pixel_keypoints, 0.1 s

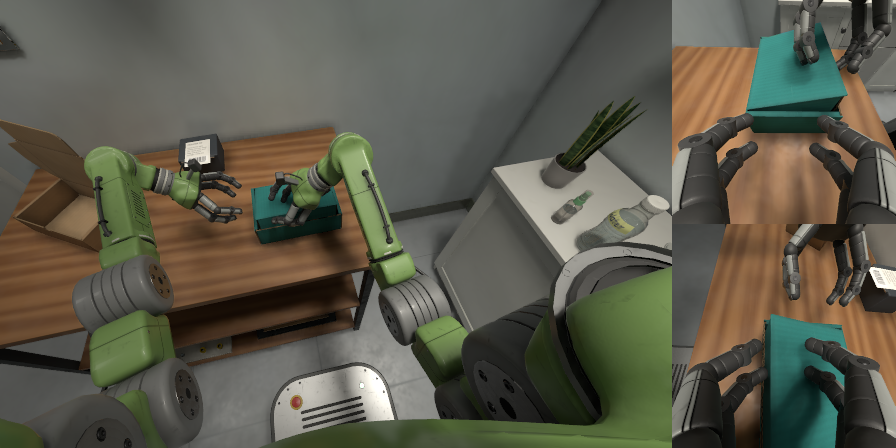R -141 -38 689, -67 39 64, -21 -92 34, 47, tips 19 -32 146, 18 31 146, -18 32 147, -18 -27 146. L -273 -61 725, 74 22 63, 22 81 -54, 70, tips 19 44 147, 18 -42 146, -18 -39 147, -18 39 147. Base. Head -12 56. Camera 1469, 0 -55 -83

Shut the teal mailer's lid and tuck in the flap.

R478438521453497501449462520i500501500m500496500r500499500 L339436474388472517384437489t500494500i500512500m500512500r500488500
